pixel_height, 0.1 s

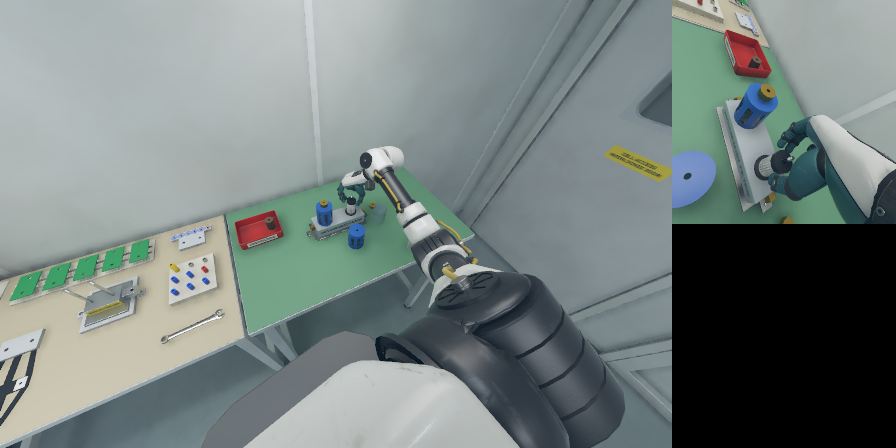R 55 585 601, 1 100 0, -91 1 42, 39, tips 16 20 124, 24 74 126, 6 74 126, -10 40 66, -22 39 59. Base. Head -34 50. Camera 701, 0 77 64, 100 0 0

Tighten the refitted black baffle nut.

R350199117499458501490t499505500i500495500m501494500r500500500l500500499 B500500500
